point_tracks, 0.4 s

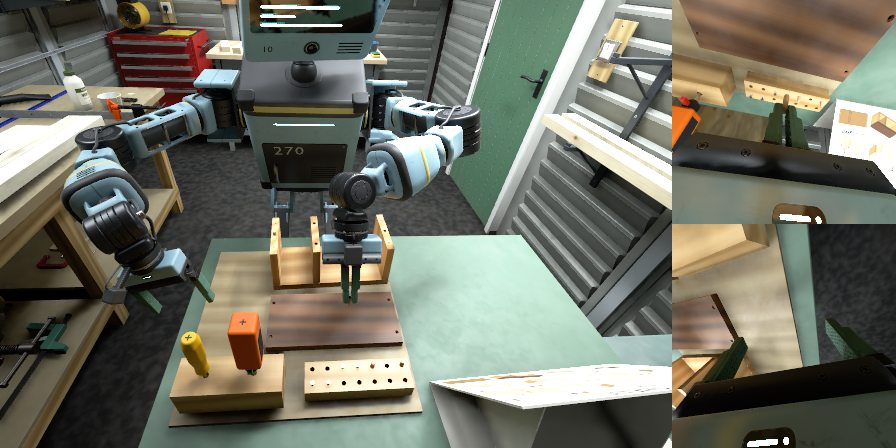R -320 161 662, 22 75 62, -97 22 8, 110. L 28 143 631, -1 98 19, 100 -1 8, 6. Base. Camera 1461, 4 -78 -63
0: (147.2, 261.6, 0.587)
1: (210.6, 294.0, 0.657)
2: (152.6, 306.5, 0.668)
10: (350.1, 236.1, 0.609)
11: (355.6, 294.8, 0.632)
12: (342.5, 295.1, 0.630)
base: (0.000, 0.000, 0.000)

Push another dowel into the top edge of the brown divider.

0: (147.3, 261.7, 0.587)
1: (210.6, 294.1, 0.657)
2: (152.6, 306.5, 0.668)
10: (328.9, 197.1, 0.667)
11: (333.2, 252.2, 0.690)
12: (324.0, 252.3, 0.689)
